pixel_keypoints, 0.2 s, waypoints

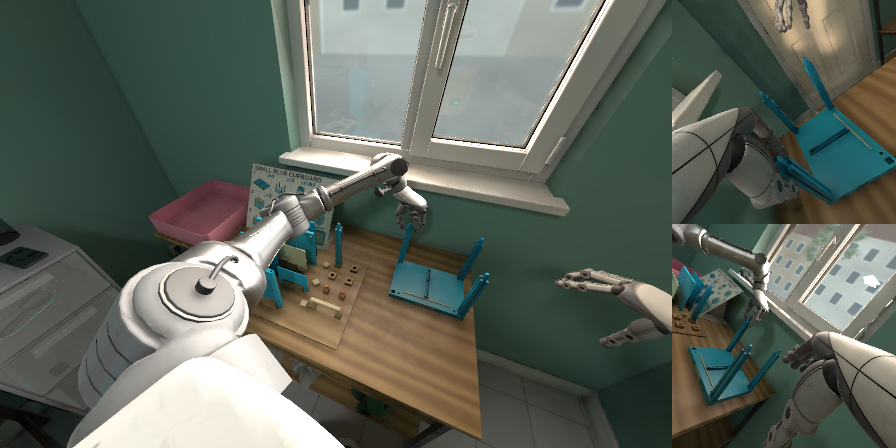R 516 181 465, -11 44 89, -23 -88 41, 104, tips 9 -10 133, 25 112 135, 6 113 135, -11 113 131. L 253 12 773, 4 78 63, -93 -20 31, 17, tips 15 -27 134, 17 -75 136, 7 -46 77, -11 -45 67. Base. Head 42 39. Camera 701, 0 -77 -64

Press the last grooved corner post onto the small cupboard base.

R828619500t500500500i500500500m500500500r500500500 L579452482565495486579499481t500500500i500500500m499499502r500502504 B500500500
